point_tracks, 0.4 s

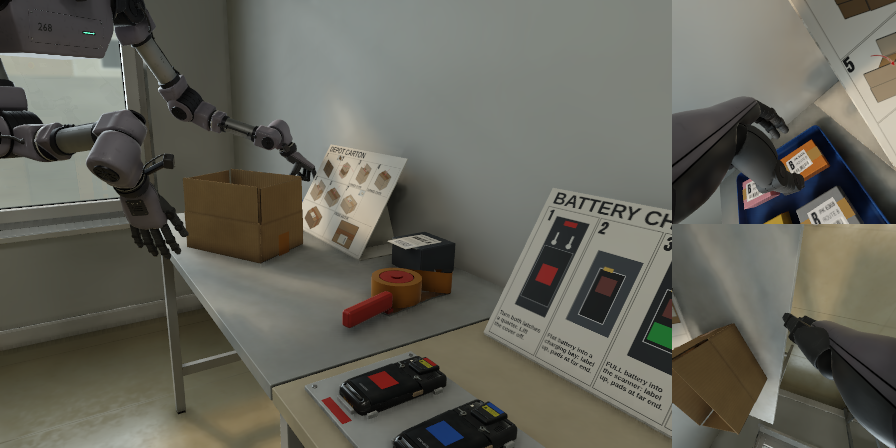R -365 -38 1050, 1 -13 99, 8 99 13, 30, tips 56 104 74, 30 143 97, 5 154 102, -20 144 97, -44 122 85. L -120 -126 1735, -9 98 19, -92 -1 -38, 64, tips 15 -7 124, 24 -86 125, 5 -86 125, -11 -40 67, -27 -38 59. Base. Camera 434, 1 -96 -26
0: (146.2, 211.3, 0.931)
1: (167.0, 194.4, 1.047)
2: (169.8, 216.9, 1.053)
3: (0.056, 0.104, 0.074)
4: (0.030, 0.143, 0.097)
5: (0.005, 0.154, 0.102)
6: (-0.020, 0.144, 0.097)
7: (-0.044, 0.122, 0.085)
10: (304.5, 154.9, 1.712)
11: (290.8, 187.7, 1.719)
12: (312.8, 188.6, 1.752)
13: (0.015, -0.007, 0.124)
14: (0.024, -0.086, 0.125)
15: (0.005, -0.086, 0.125)
16: (-0.011, -0.040, 0.067)
17: (-0.027, -0.038, 0.059)
base: (0.000, 0.000, 0.000)

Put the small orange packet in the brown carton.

0: (146.2, 211.4, 0.931)
1: (166.9, 194.5, 1.047)
2: (169.7, 216.9, 1.053)
4: (0.030, 0.143, 0.096)
10: (304.5, 169.3, 1.716)
11: (291.1, 202.1, 1.722)
12: (312.7, 202.5, 1.756)
13: (0.015, -0.008, 0.124)
14: (0.024, -0.085, 0.125)
17: (-0.027, -0.037, 0.060)
